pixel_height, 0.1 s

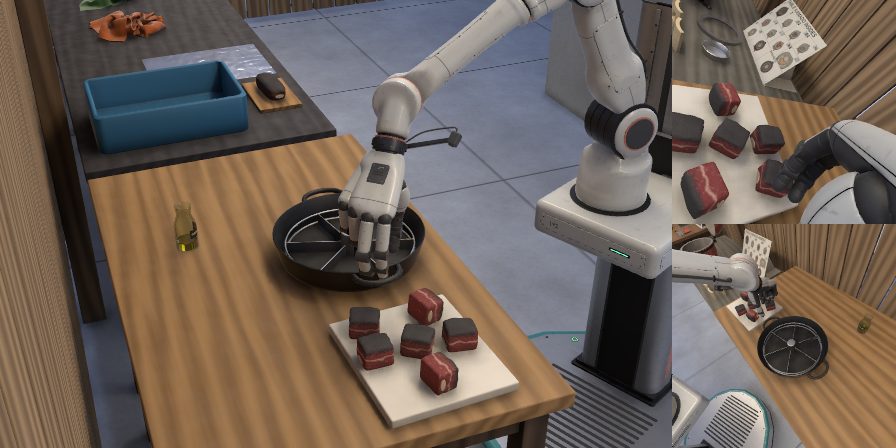R 69 916 1390, 0 100 2, -39 2 -92, 66, tips 22 23 177, 34 110 178, 9 110 178, -14 58 93, -30 55 85. Camera 1042, -1 52 85, 100 2 0

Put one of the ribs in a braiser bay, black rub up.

R393269128499494500499t500500500i500500500m500500500r500499501l500500499
